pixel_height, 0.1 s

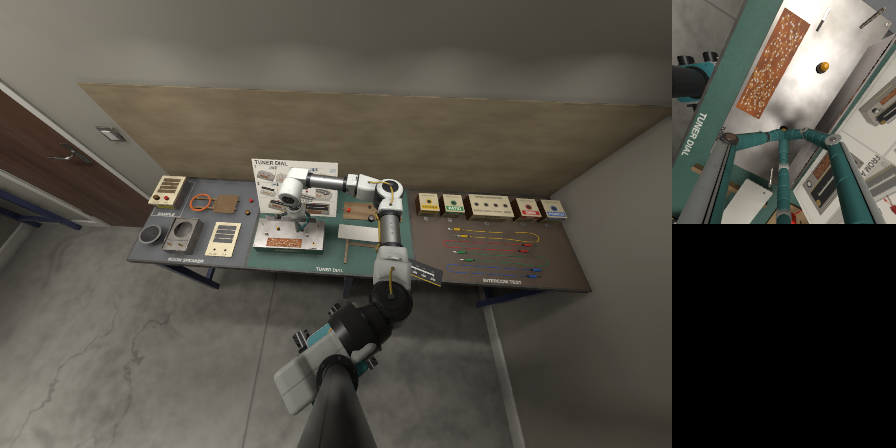R -172 975 492, -1 100 0, 6 0 100, 0, tips 0 -6 199, 4 3 199, -6 3 200. Base. Head -35 62. Camera 1080, 0 89 46, 100 0 0

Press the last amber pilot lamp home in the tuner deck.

R301228090500500500500t500507497i490494496m510495496 B500500500 E501500
